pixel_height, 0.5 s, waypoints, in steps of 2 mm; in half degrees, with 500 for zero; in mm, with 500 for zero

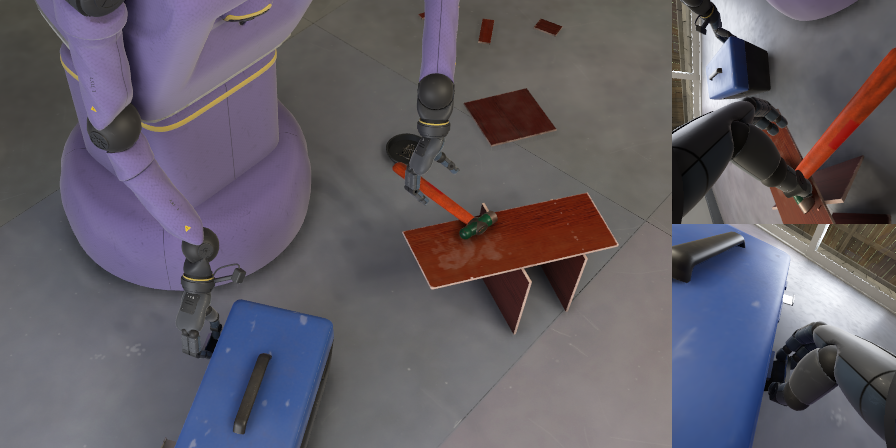R -223 1498 953, 27 96 -8, -50 7 -86, 29, tips 15 19 104, 26 64 106, 7 64 106. L 232 1356 1255, 54 82 -16, 73 -37 57, 75, tips 17 5 106, 26 -85 107, 7 -85 107. Camera 1622, 1 76 64, 100 -2 0

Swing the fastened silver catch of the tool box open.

R204337066492486513553t501469500i500528501m500528500 L436182133t500500500i500501500m500500500
